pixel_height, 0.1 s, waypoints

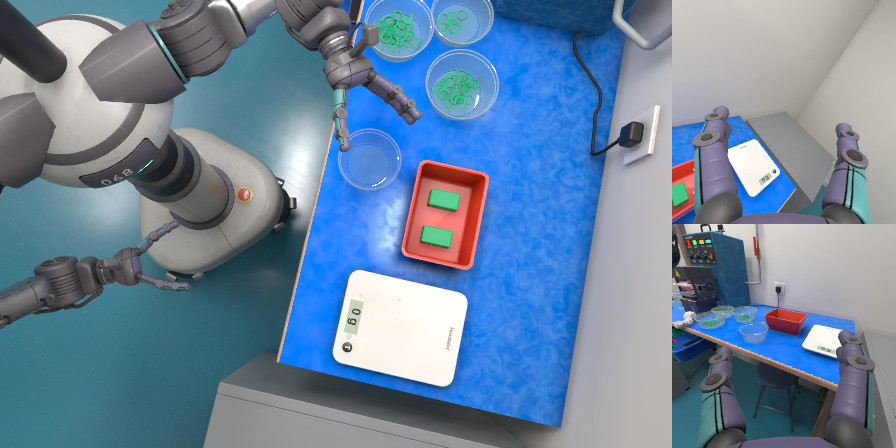R -231 856 71, 97 7 23, 23 -12 -97, 83, tips 0 -50 96, 8 49 97, -8 49 97. L 53 622 197, 46 7 -88, -81 -37 -45, 83, tips 0 50 96, 8 -49 97, -8 -49 97. Camera 1056, 1 99 14, 100 -1 0

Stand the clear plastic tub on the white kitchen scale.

R183257170500500500500 L376135403
